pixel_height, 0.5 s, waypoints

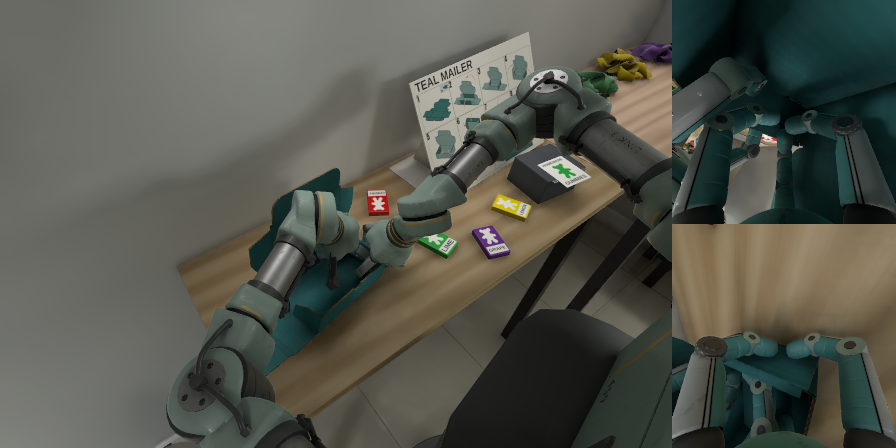R 46 661 494, -34 90 28, 28 38 -88, 15, tips 0 -16 131, 11 6 130, -15 9 131. L 3 628 511, 24 86 45, -86 40 -32, 9, tips 0 10 133, 17 -4 138, -9 -5 134. Base. Camera 675, -3 74 67, 100 4 0

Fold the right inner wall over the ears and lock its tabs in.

R368259015500500500512t500488501i501502498m503498496 L348247037500500500497t500500500i492499495m498498501 B500500500
